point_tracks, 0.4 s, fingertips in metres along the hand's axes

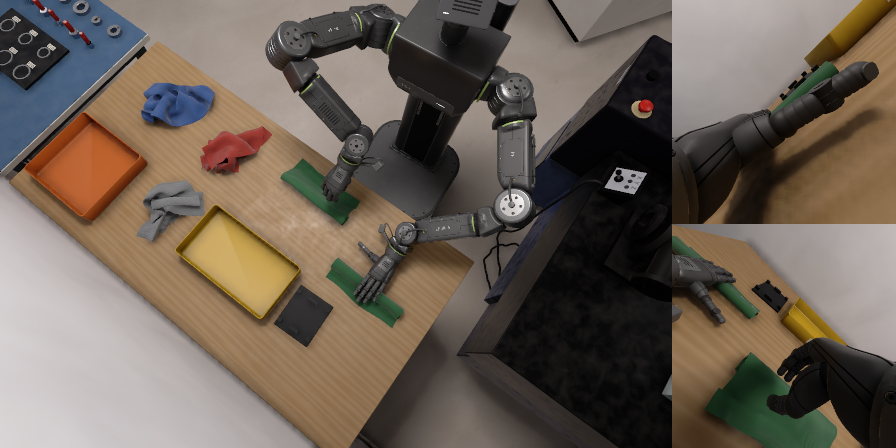R 12 -93 1260, 0 29 96, -62 75 -22, 27, tips 12 20 104, 18 59 105, 3 59 105, -11 59 102, -23 61 92. L 106 177 1303, -25 58 78, 57 -56 60, 81, tips 103 -4 28, 22 -122 80, 4 -129 85, -15 -122 82, -34 -105 70. Base. Camera 2095, 0 -28 -96
0: (339.2, 176.6, 1.145)
1: (343.7, 186.6, 1.265)
2: (334.0, 197.9, 1.255)
3 thumb: (0.012, 0.020, 0.104)
4 index: (0.018, 0.059, 0.105)
5 middle: (0.003, 0.059, 0.105)
6 ring: (-0.011, 0.059, 0.102)
7 little: (-0.023, 0.061, 0.092)
10: (382.1, 260.2, 1.210)
11: (377.2, 269.5, 1.334)
12: (360.4, 290.4, 1.273)
13 thumb: (0.103, -0.004, 0.028)
14 index: (0.022, -0.122, 0.080)
15 middle: (0.004, -0.129, 0.085)
16 ring: (-0.015, -0.122, 0.082)
17 little: (-0.034, -0.105, 0.070)
base: (0.000, 0.000, 0.000)

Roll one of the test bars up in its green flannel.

0: (339.1, 176.9, 1.145)
1: (343.6, 186.8, 1.266)
2: (334.0, 198.2, 1.255)
3 thumb: (0.013, 0.019, 0.104)
4 index: (0.018, 0.060, 0.105)
5 middle: (0.003, 0.060, 0.105)
10: (376.1, 268.4, 1.208)
11: (371.7, 276.8, 1.332)
12: (354.7, 298.1, 1.272)
13 thumb: (0.103, -0.003, 0.028)
14 index: (0.022, -0.121, 0.081)
15 middle: (0.003, -0.129, 0.086)
17 little: (-0.034, -0.103, 0.072)
